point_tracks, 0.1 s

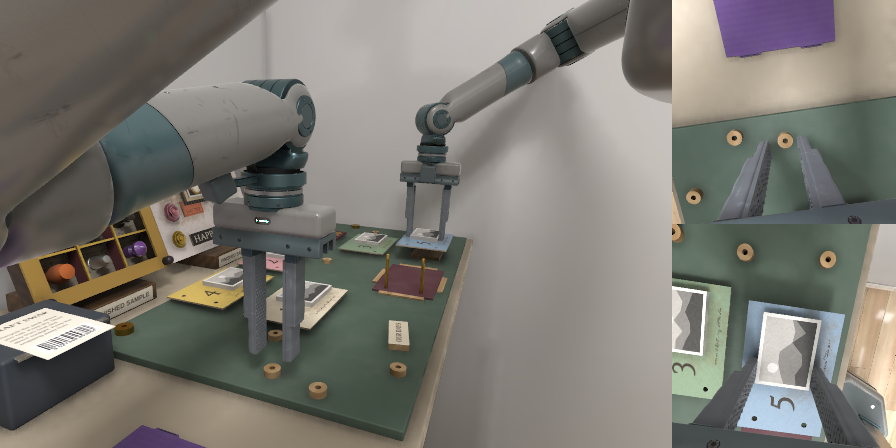R 210 20 976, -4 98 22, 93 11 -34, 63. L -72 140 484, -3 98 21, -93 -10 34, 32. Base. Camera 295, 3 -98 -22
0: (428.6, 180.8, 0.950)
1: (406.8, 229.7, 0.990)
2: (442.4, 233.8, 0.961)
10: (273.0, 243.8, 0.458)
11: (253.8, 338.8, 0.493)
12: (293.4, 347.9, 0.475)
base: (0.000, 0.000, 0.000)

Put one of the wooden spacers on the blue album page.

0: (425.6, 170.2, 0.892)
1: (403.8, 222.8, 0.931)
2: (439.3, 226.6, 0.904)
10: (272.6, 243.9, 0.458)
11: (253.4, 338.8, 0.492)
12: (293.1, 347.9, 0.474)
